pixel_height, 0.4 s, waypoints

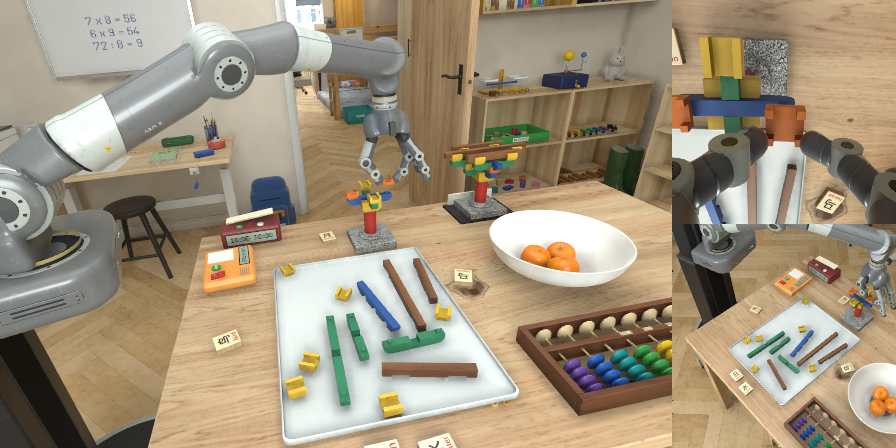R 110 359 973, 3 100 1, 99 -3 17, 24, tips 0 -24 175, 30 97 176, 0 22 177, -30 94 177. Base. Camera 552, -3 45 89, 100 7 0

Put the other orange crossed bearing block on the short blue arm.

R386180178499499502485t500517494i500500500m500474490r500500500 B500500500
